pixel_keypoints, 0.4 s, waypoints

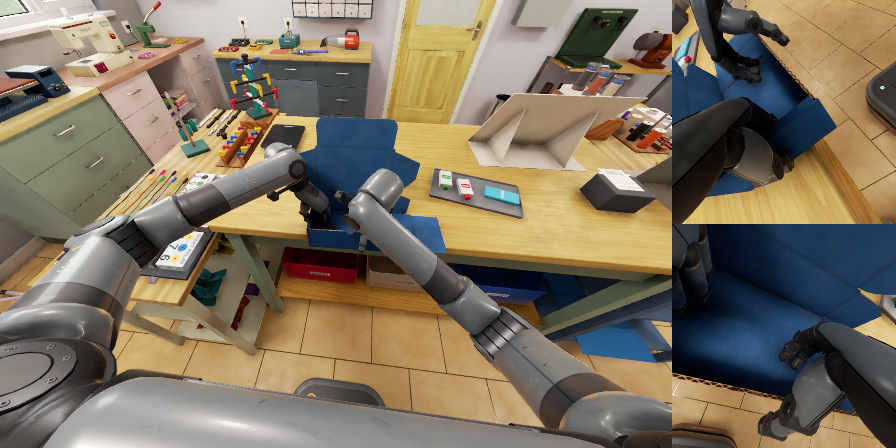R 89 45 655, -15 85 50, 36 -43 83, 70, tips 17 1 123, 27 87 124, 6 88 124, -16 84 121. L -78 -7 701, -22 60 77, -97 -23 -10, 4, tips 17 -45 121, 25 -65 123, 6 -66 122, -14 -64 120. Base. Head 7 50. Camera 563, 0 -64 -77

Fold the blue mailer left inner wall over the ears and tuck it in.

R538473522522540505532518517t500500500i500502501m500502500r500500500 L480457524472495521476498519t505472484i499515496m500503499r500503499 B500500500
